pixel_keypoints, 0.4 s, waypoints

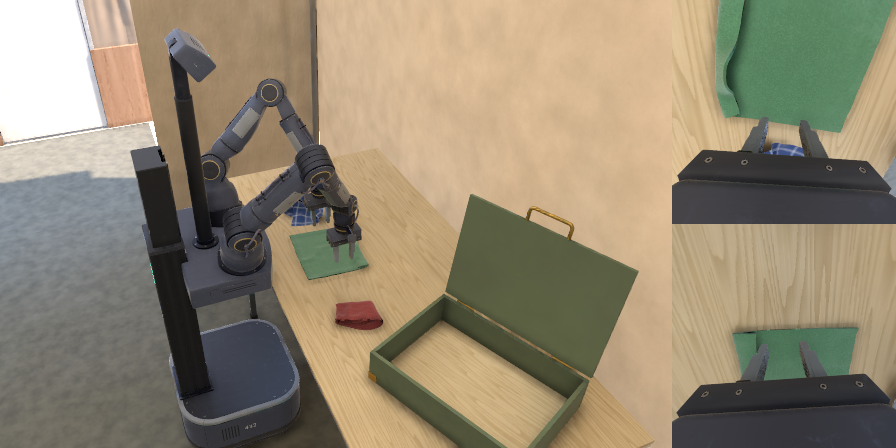R 27 113 2093, 0 81 59, -93 22 -30, 44. L -57 -12 2264, 1 81 59, -93 22 -30, 44. Base. Camera 1387, 0 -81 -59

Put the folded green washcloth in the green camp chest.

R506521518514559516497564518 L487469516480510516496506515 B500500500
